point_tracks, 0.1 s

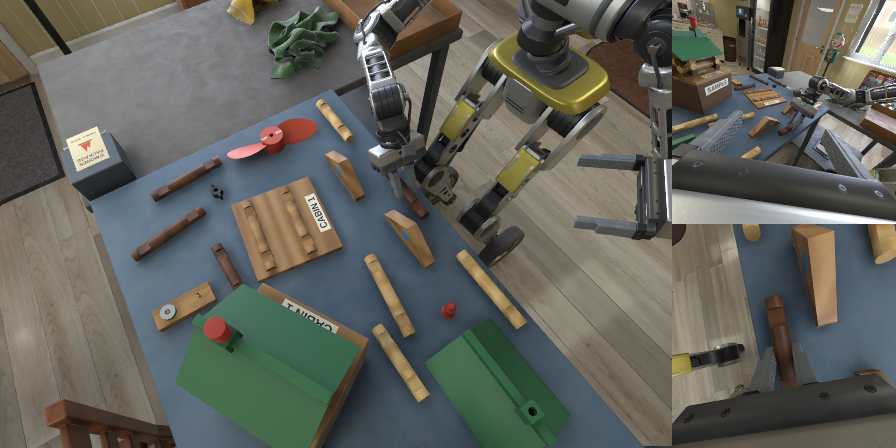R 156 -76 895, 27 78 57, -87 45 -21, 23. L 385 -52 614, -91 -15 39, 33 -83 45, 110. Base. Camera 771, -4 -48 -88
0: (394.4, 141.5, 0.827)
1: (412.1, 184.9, 0.900)
2: (396.2, 193.3, 0.891)
10: (681.2, 199.0, 0.568)
11: (586.0, 157.5, 0.644)
12: (582.3, 224.2, 0.584)
base: (0.000, 0.000, 0.000)

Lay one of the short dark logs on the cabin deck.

0: (394.6, 138.6, 0.822)
1: (407.5, 185.2, 0.892)
2: (399.9, 188.9, 0.888)
